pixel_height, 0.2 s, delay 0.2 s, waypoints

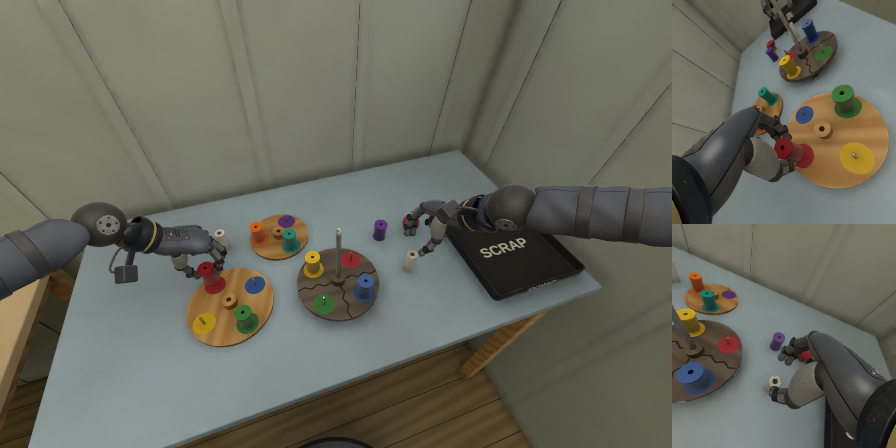R 179 517 416, -29 95 -9, -28 0 96, 42, tips 15 18 125, 23 75 126, 7 76 126, -10 41 65, -21 39 60. L -284 556 364, 0 100 1, -87 1 -49, 26, tips 15 -26 124, 24 -66 125, 6 -67 125, -10 -43 56, -22 -42 51. Base. Head 0 48. Camera 631, 0 74 67, 100 0 0

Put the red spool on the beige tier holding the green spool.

R416240114501500500499t500500500i500500500m500500500r500500500l501500500 L207272065499500500486t502479494i499510497m500509497r500500500l500500500 B500500500
